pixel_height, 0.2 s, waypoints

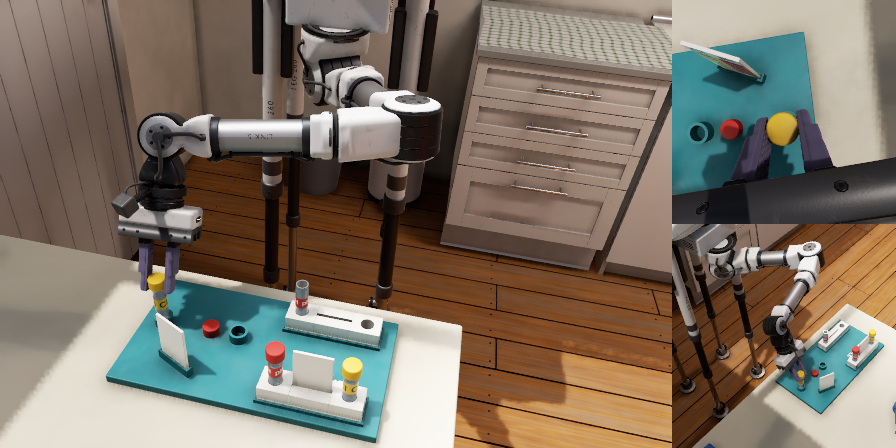R -237 618 666, -6 91 -42, -99 0 14, 25. Camera 716, 3 59 80, 100 -5 0

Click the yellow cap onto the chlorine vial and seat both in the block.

R157282097500500500475
